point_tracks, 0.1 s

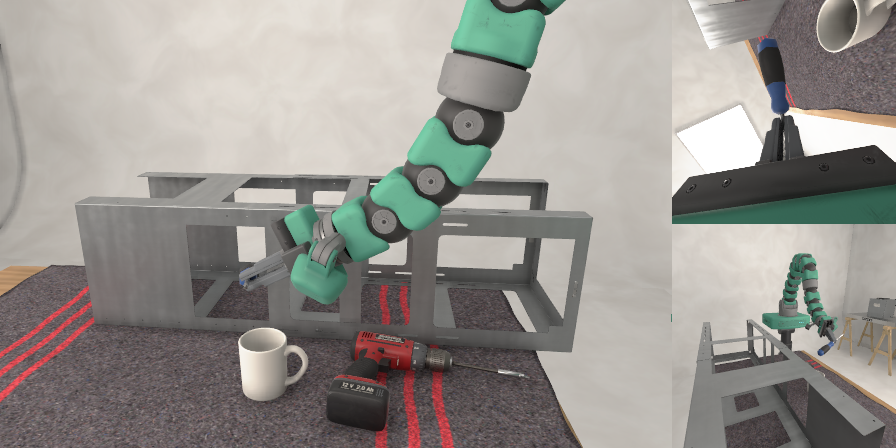R -115 75 689, -85 40 35, 45 89 6, 5. Camera 1257, 0 -95 -30
0: (324.5, 243.4, 0.647)
1: (247.3, 269.4, 0.688)
2: (255.6, 285.3, 0.690)

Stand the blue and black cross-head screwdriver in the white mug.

0: (325.8, 237.3, 0.660)
1: (252.0, 263.0, 0.706)
2: (256.4, 276.6, 0.701)
